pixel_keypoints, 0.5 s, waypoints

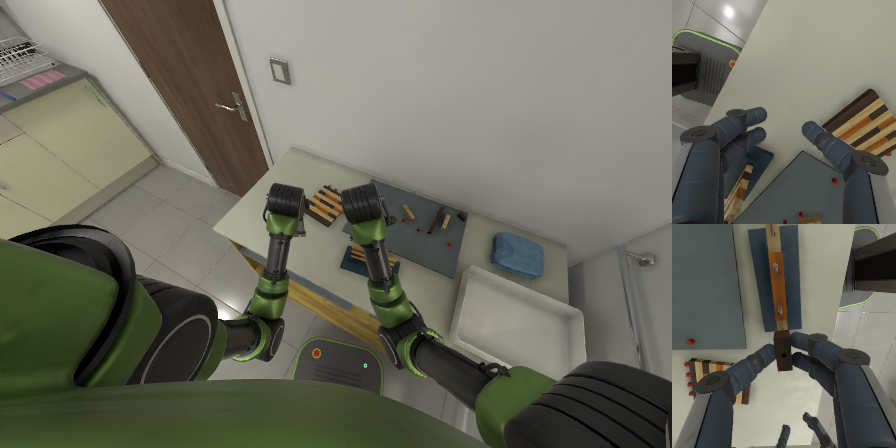R 76 30 690, -1 57 82, -35 77 -54, 11, tips 0 -15 146, 12 14 147, -12 14 147. L -122 5 766, 0 54 84, -5 -84 54, 35, tips 0 27 145, 12 -25 146, -12 -25 147. Base. Camera 800, 0 -54 -84

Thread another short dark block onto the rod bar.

R528487536523516529521524539t500505499i500496499m500496498 L458468500464493496463509504t500500500i500500500m500500500 B500500500
